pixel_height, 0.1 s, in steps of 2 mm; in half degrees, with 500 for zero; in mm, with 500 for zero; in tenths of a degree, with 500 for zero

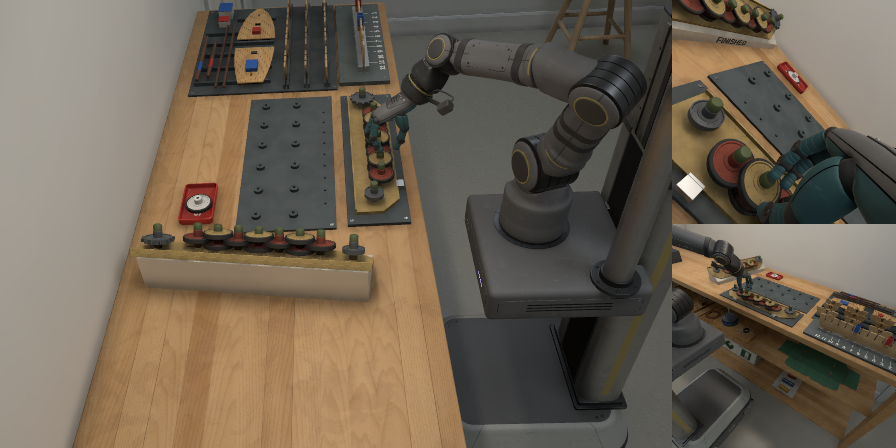R 75 782 1069, -1 100 0, -100 -1 -2, 21, tips 13 22 104, 20 55 105, 5 57 105. Base. Camera 1673, -2 68 73, 100 4 0

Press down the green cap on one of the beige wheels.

R388150438500500499501t500500500i500501501m500500500 B500500500
